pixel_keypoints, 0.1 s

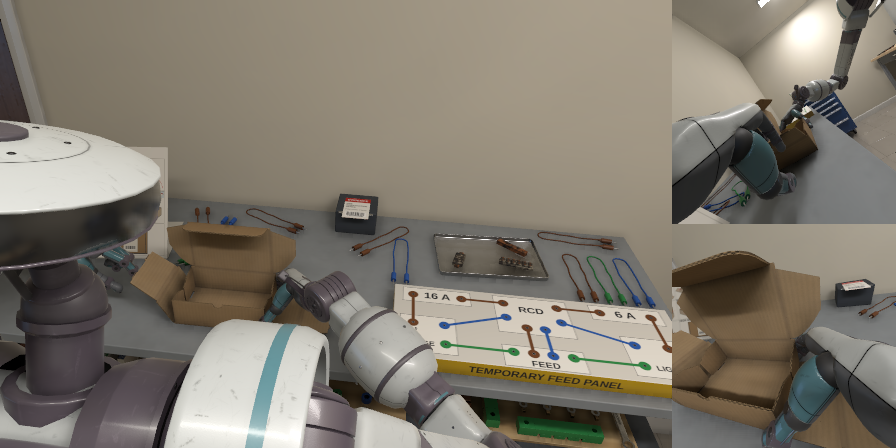R -166 196 1248, -69 56 45, 12 -53 84, 119, tips 20 -13 150, 27 139 145, 9 137 152. L -496 132 1238, 59 70 39, -80 48 36, 25, tips 21 -26 153, 22 -90 154, 9 -54 93. Base. Camera 1711, 3 -85 -53

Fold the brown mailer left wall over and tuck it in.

R463583502423651503436596499t499521503i498490504m500485502 L256525495291582493302571495t500500500i500500501 B500500500
